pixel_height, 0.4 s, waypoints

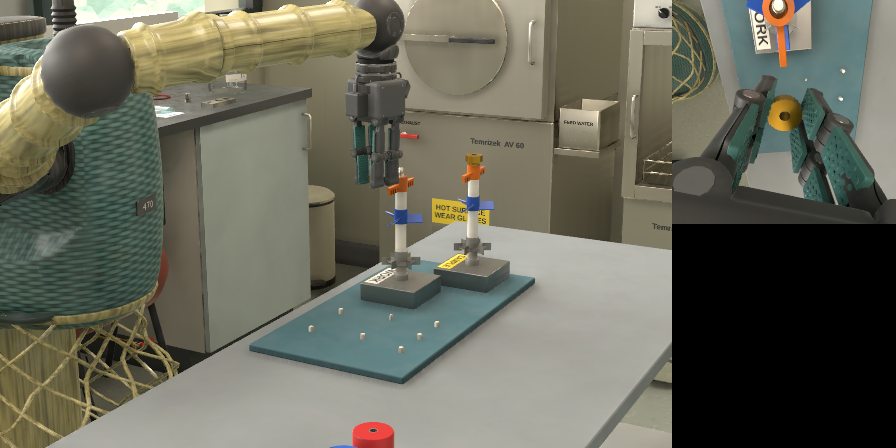R 58 389 1705, 0 100 -1, 61 -1 -79, 25. Camera 627, 0 27 96, 100 1 0

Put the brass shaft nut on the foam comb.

R391147265501492500476
